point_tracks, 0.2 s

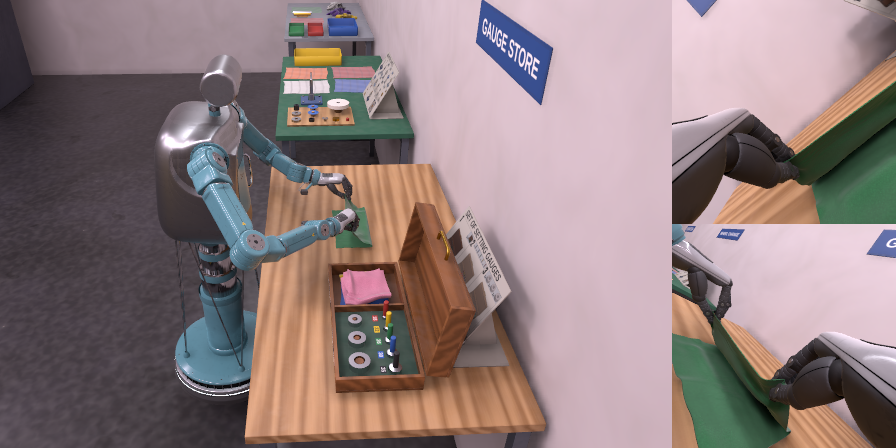R 57 13 1981, 32 41 85, 63 -76 13, 0, tips 16 43 125, 23 52 126, 5 47 125. L 46 -107 2174, 57 70 44, -82 50 27, 0, tips 15 -41 125, 24 -49 125, 8 -48 125. Base. Camera 1143, 0 -84 -53
0: (340.4, 212.4, 1.879)
1: (349.1, 228.9, 1.980)
2: (352.6, 224.6, 1.982)
3: (0.016, 0.043, 0.125)
4: (0.023, 0.052, 0.126)
5: (0.005, 0.047, 0.125)
10: (329.2, 173.2, 2.122)
11: (344.7, 197.0, 2.177)
12: (348.9, 194.3, 2.171)
13: (0.015, -0.041, 0.125)
14: (0.024, -0.049, 0.125)
15: (0.008, -0.048, 0.125)
base: (0.000, 0.000, 0.000)

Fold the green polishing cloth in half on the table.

0: (336.0, 215.6, 1.885)
1: (345.7, 231.8, 1.985)
2: (349.0, 227.4, 1.988)
3: (0.017, 0.066, 0.115)
4: (0.021, 0.040, 0.121)
5: (0.005, 0.037, 0.119)
10: (325.3, 176.5, 2.127)
11: (341.4, 199.7, 2.183)
12: (345.6, 196.9, 2.177)
13: (0.018, -0.065, 0.115)
14: (0.021, -0.038, 0.120)
15: (0.005, -0.038, 0.119)
